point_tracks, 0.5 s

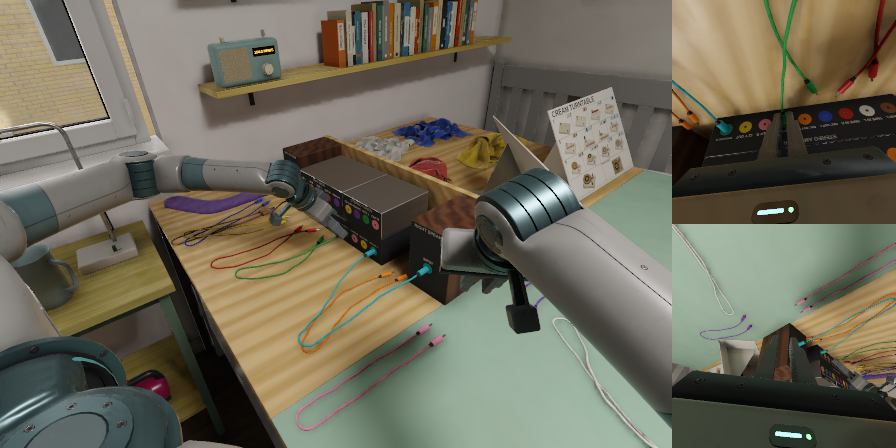R 221 94 568, 18 39 90, -97 -7 22, 21. L 11 23 1007, 51 49 71, -60 -39 70, 10. Base. Camera 595, -7 -85 -53
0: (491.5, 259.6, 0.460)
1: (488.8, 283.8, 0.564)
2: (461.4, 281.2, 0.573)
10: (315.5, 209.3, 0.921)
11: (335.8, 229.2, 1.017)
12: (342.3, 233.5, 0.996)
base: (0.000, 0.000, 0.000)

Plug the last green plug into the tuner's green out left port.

0: (493.2, 256.5, 0.450)
1: (490.1, 281.8, 0.553)
2: (462.2, 279.1, 0.562)
10: (312.0, 206.7, 0.911)
11: (331.7, 226.3, 1.010)
12: (340.5, 232.2, 0.982)
